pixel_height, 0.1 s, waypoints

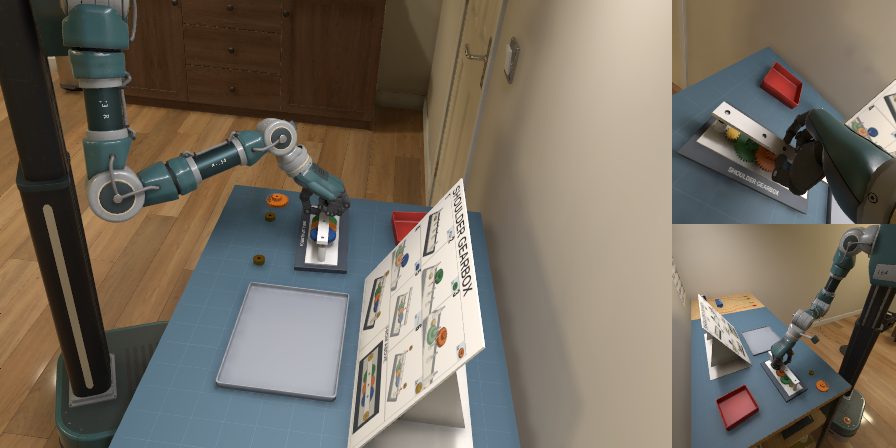R 25 737 1098, 2 100 0, 100 -2 -4, 9, tips 18 30 106, 19 63 108, 7 45 63, -10 42 56, -22 41 51. Base. Camera 801, 4 57 82, 100 -7 0

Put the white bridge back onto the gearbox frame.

R324217062500500500491t501511494i502488494m500500500r500500500l500500500
